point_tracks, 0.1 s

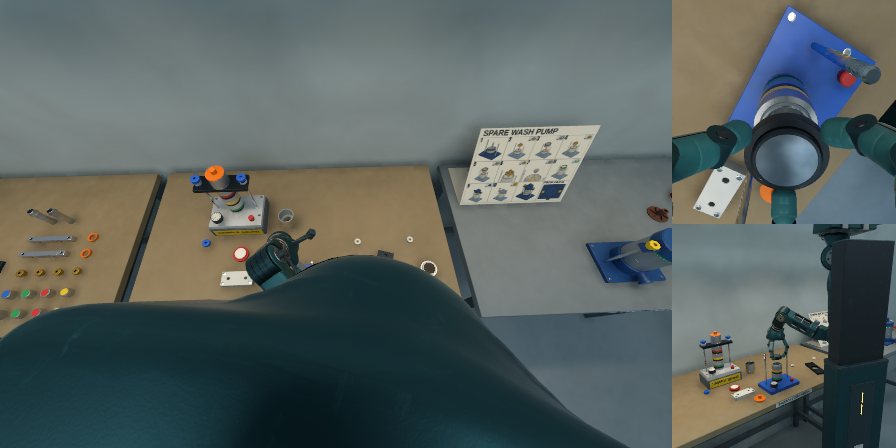R -142 123 746, 0 45 89, 4 89 -45, 53, tips 0 -33 152, 31 18 152, -31 18 152. Base. Camera 892, 0 -45 -89
0: (279.1, 250.2, 0.639)
1: (287.8, 252.8, 0.763)
2: (286.7, 276.6, 0.730)
3: (0.000, -0.033, 0.152)
4: (0.031, 0.018, 0.152)
5: (-0.031, 0.018, 0.152)
base: (0.000, 0.000, 0.000)

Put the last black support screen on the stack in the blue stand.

0: (279.8, 252.5, 0.648)
1: (288.2, 257.0, 0.769)
2: (287.4, 275.9, 0.742)
3: (0.000, -0.028, 0.151)
4: (0.026, 0.015, 0.151)
5: (-0.025, 0.015, 0.151)
